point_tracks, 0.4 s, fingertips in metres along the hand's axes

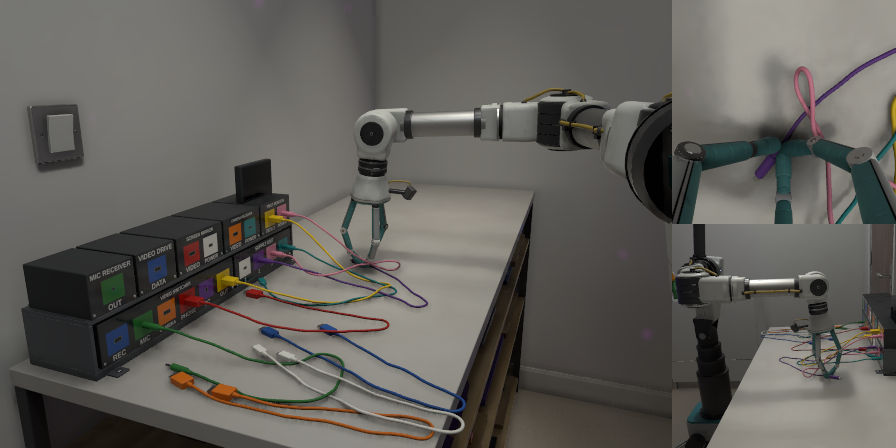R 63 85 1189, -6 94 35, -67 22 -70, 0, tips 0 -10 198, 2 1 198, -5 2 199. Base. Camera 393, -1 -97 -25
0: (368.0, 210.1, 1.147)
1: (366.7, 260.7, 1.196)
2: (360.9, 263.2, 1.182)
3 thumb: (0.000, -0.010, 0.198)
4 index: (0.002, 0.001, 0.198)
5 middle: (-0.005, 0.002, 0.199)
base: (0.000, 0.000, 0.000)

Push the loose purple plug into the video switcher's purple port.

0: (384.3, 196.2, 1.184)
1: (382.4, 245.7, 1.233)
2: (376.7, 248.1, 1.218)
3 thumb: (0.000, -0.002, 0.196)
4 index: (-0.008, -0.005, 0.194)
5 middle: (0.006, -0.004, 0.195)
